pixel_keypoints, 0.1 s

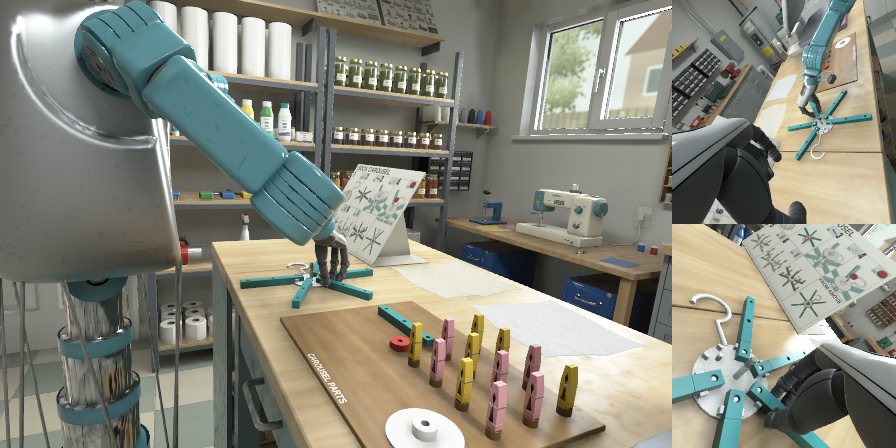R -12 126 912, -2 98 21, 59 -16 79, 15, tips 13 31 126, 22 61 127, 3 61 128. L -265 -179 1087, -5 98 19, -93 -12 36, 36, tips 15 -12 112, 15 -82 113, 6 -44 74. Base. Camera 316, 5 -98 -19

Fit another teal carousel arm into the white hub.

R494492496488572493499565499t500496499i500505499m500505499 L404334500t500500501i500500500m500500500 B500500500
